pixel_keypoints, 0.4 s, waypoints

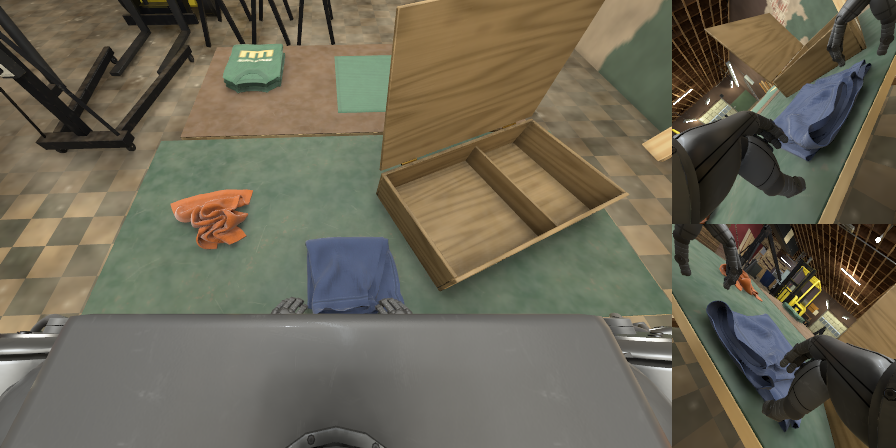R 125 242 575, -16 15 98, -42 -91 7, 48, tips 13 9 104, 17 70 105, 3 70 105, -11 70 103, -23 72 92. L -98 241 572, 15 18 97, -43 90 -9, 49, tips 12 -8 104, 18 -70 105, 3 -70 105, -11 -70 102, -23 -72 92. Base. Head 0 62. Camera 683, 0 -47 -88

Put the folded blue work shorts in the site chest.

R566532575556563544545533563t500500500m500500500r500500500l499500500 L440529574448562542460532561t500500500i500500500m500500500r500500500l500500500 B500500500 E501500
